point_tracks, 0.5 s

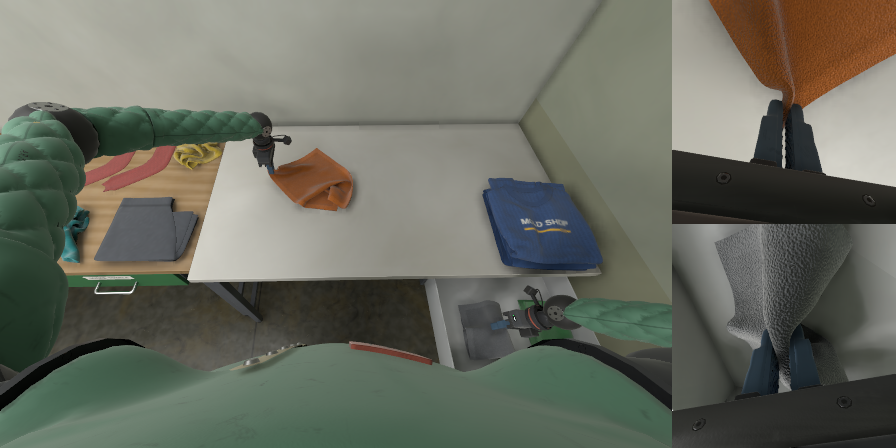R 524 332 877, -38 48 79, 93 20 32, 10. L -256 -215 1071, 0 52 85, 0 85 -52, 5. Base. Head 0 58. Camera 1675, 0 -52 -85
0: (531.7, 317.9, 0.782)
1: (492.9, 325.1, 0.872)
2: (499.8, 325.8, 0.881)
10: (263.7, 145.6, 0.969)
11: (270.1, 171.2, 1.065)
12: (270.9, 166.5, 1.078)
base: (0.000, 0.000, 0.000)
head: (0.001, 1.013)

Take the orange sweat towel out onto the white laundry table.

0: (541.9, 320.5, 0.810)
1: (500.7, 326.6, 0.892)
2: (505.2, 327.4, 0.903)
10: (263.6, 145.6, 0.969)
11: (270.1, 171.3, 1.064)
12: (270.9, 166.4, 1.078)
head: (0.002, 1.013)
